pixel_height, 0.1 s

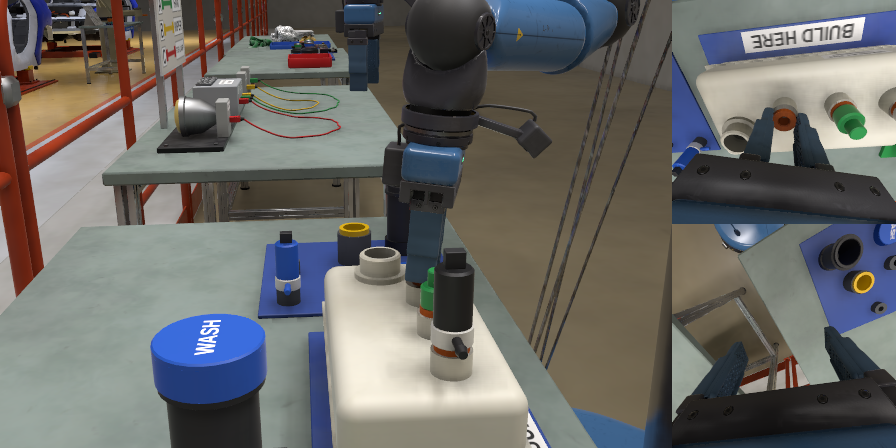R 46 146 1240, 0 100 0, -23 0 -97, 94. L 80 256 662, -8 100 2, -24 0 -97, 27. Base. Camera 400, -1 31 95, 100 2 0

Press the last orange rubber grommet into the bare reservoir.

R364079254 L422266139500500500473 B500500500
